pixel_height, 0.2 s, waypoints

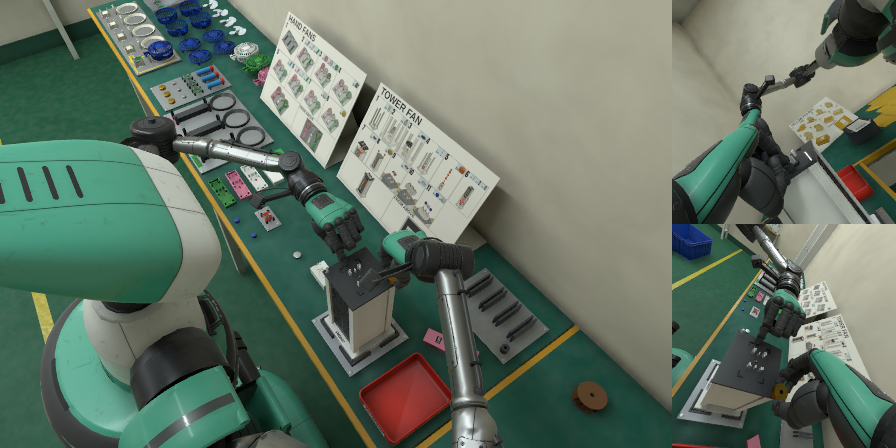R 81 729 445, 0 100 1, -31 -1 95, 16, tips 14 31 124, 23 64 125, 6 61 125, -9 40 61, -21 40 55. L -10 744 492, 39 71 -59, -37 71 60, 0, tips 22 -44 80, 19 -47 124, 6 -43 75, -10 -40 66, -22 -39 60. Base. Camera 985, -3 79 61, 100 4 0

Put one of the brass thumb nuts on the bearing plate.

R394276252500500500486t501510497i500495498m501496498r500500501l500500500 L344261235500499500500t500500500i501513494m500500501r500500501l500501500 B500499500
